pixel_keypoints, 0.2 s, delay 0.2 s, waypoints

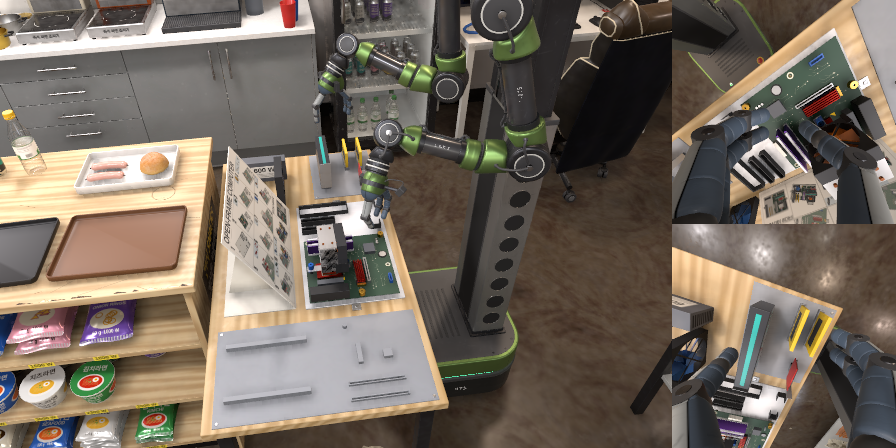R -12 -377 1770, 4 75 65, 86 -36 36, 102, tips 0 -60 145, 12 59 146, -12 59 146. L 107 -16 1396, 7 75 65, -55 58 -61, 32, tips 0 25 146, 12 -24 146, -12 -24 147. Base. Camera 1068, -4 -75 -65

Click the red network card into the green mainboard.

R494287500479344499511327501t500500500i500500500m500500500 L531410569528466571539455562t500500500i500500501m500500501 B500501500
